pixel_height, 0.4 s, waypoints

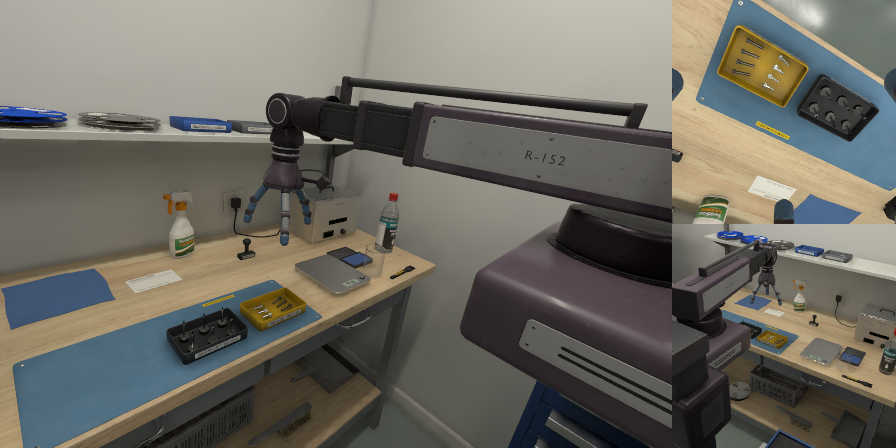R -92 276 712, 0 100 0, -71 0 -71, 142, tips 0 -82 147, 71 41 147, -71 41 147. Camera 549, 4 34 94, 99 -13 0

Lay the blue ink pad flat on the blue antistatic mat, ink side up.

R284222272500502500500
